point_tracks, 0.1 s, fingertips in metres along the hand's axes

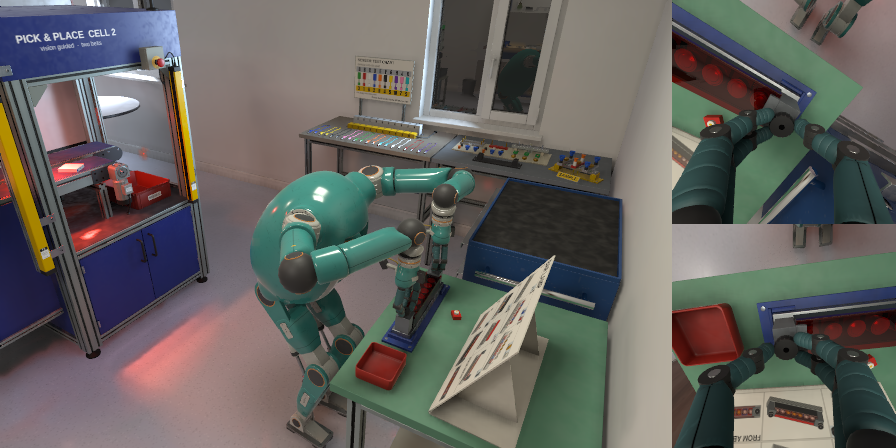R 186 229 1233, 0 89 46, 55 -39 74, 21, tips 0 -19 145, 12 19 147, -12 19 147. L 317 126 1440, -1 89 46, 4 -46 89, 21, tips 0 19 145, 12 -18 147, -12 -19 147. Base. Camera 874, 1 -89 -46
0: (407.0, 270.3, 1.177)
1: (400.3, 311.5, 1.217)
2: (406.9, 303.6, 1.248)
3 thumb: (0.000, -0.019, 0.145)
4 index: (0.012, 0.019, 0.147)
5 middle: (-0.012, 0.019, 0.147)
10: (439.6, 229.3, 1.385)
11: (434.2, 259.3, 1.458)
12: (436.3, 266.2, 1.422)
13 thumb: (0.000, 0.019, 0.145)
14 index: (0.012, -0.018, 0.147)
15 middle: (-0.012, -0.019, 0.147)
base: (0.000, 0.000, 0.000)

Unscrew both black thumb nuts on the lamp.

0: (407.2, 270.2, 1.178)
1: (404.0, 310.1, 1.223)
2: (404.0, 304.8, 1.243)
3 thumb: (0.000, -0.001, 0.137)
4 index: (0.012, 0.005, 0.141)
5 middle: (-0.012, 0.004, 0.141)
10: (439.7, 229.4, 1.385)
11: (433.2, 261.0, 1.450)
12: (437.5, 264.6, 1.431)
13 thumb: (0.000, 0.002, 0.138)
14 index: (0.012, -0.004, 0.142)
15 middle: (-0.012, -0.005, 0.142)
